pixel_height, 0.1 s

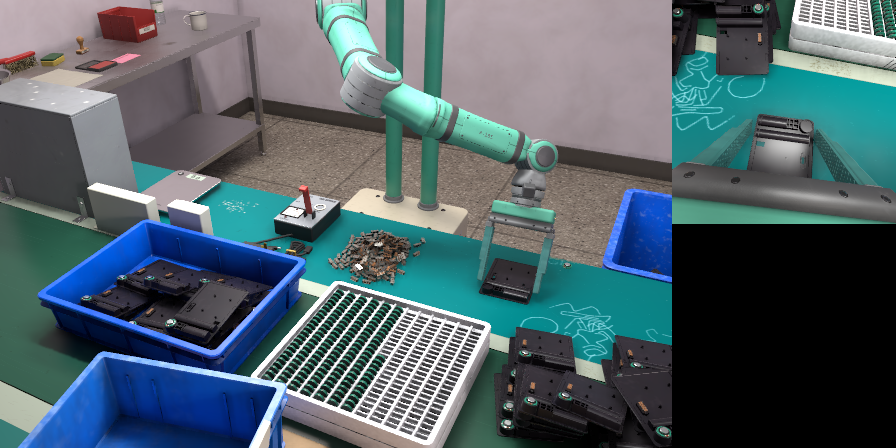R 339 841 1146, -24 85 -47, -90 0 44, 108. Camera 867, -2 51 86, 100 4 0

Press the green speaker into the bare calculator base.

R509273043501500499500
